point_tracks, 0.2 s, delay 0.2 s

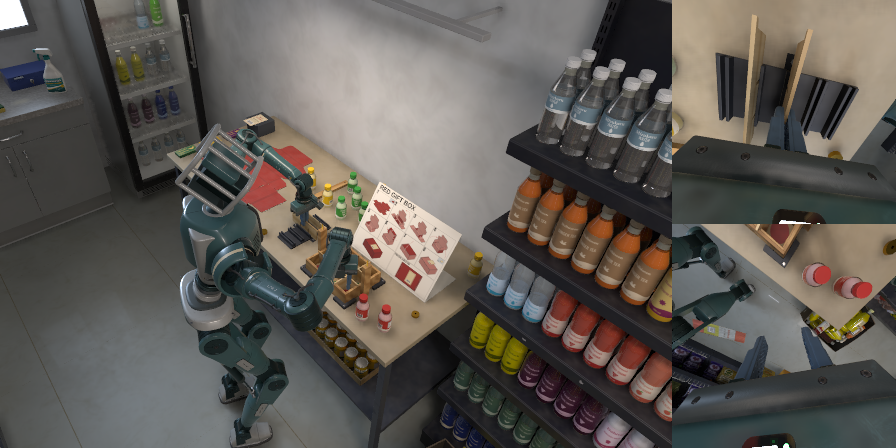R 11 201 1684, -2 76 65, 100 3 0, 48. L -135 -8 2185, -3 76 65, -77 40 -50, 3. Base. Camera 2331, 3 -76 -65
0: (339.3, 257.8, 1.606)
1: (327.9, 283.6, 1.684)
2: (348.6, 284.3, 1.684)
10: (303.1, 199.0, 2.107)
11: (301.3, 222.2, 2.179)
12: (305.6, 220.1, 2.191)
base: (0.000, 0.000, 0.000)

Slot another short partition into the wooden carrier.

0: (339.3, 257.8, 1.606)
1: (327.9, 283.6, 1.684)
2: (348.6, 284.3, 1.683)
10: (311.6, 185.7, 2.056)
11: (309.6, 209.6, 2.130)
12: (313.9, 208.2, 2.137)
